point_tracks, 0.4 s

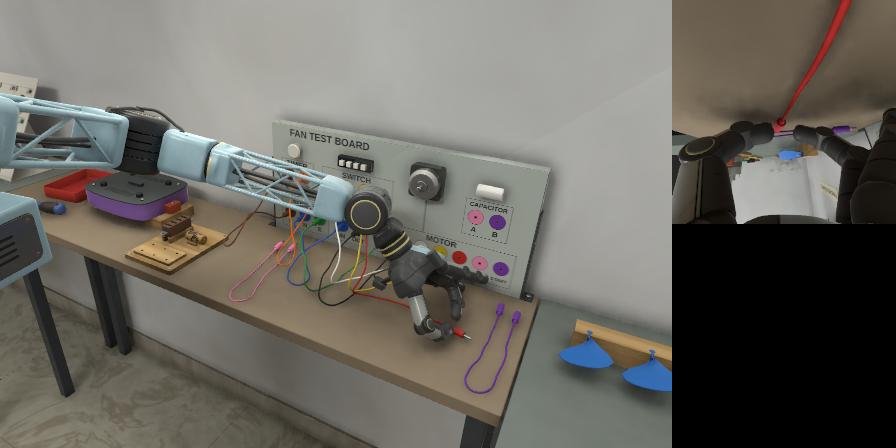R 227 193 922, 60 80 10, 52 -48 71, 22, tips 0 -24 158, 30 124 157, 0 21 160, -30 125 157. Camera 601, 2 -89 -45
0: (416.6, 274.4, 0.911)
1: (449.0, 330.4, 0.907)
2: (456.6, 316.6, 0.937)
3: (0.000, -0.024, 0.158)
4: (0.030, 0.124, 0.157)
5: (0.000, 0.021, 0.160)
6: (-0.030, 0.125, 0.157)

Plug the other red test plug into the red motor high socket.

0: (416.3, 280.6, 0.917)
1: (448.5, 336.2, 0.914)
2: (456.1, 322.4, 0.943)
4: (0.030, 0.125, 0.157)
6: (-0.030, 0.124, 0.157)
